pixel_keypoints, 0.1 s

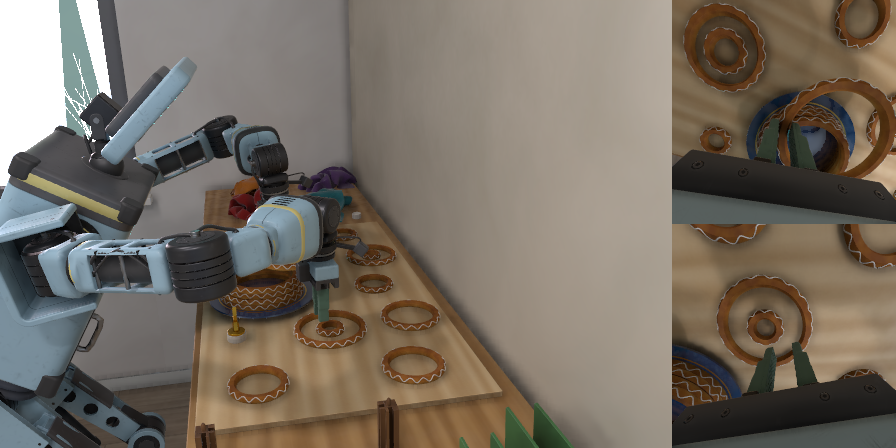R -30 178 1275, 3 95 32, 30 30 -91, 24. L -127 44 1526, 13 93 35, 33 30 -90, 16. Base. Camera 652, -4 -95 -32

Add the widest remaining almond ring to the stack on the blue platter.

R493562485493638485499652484 L422462500431535501430529497
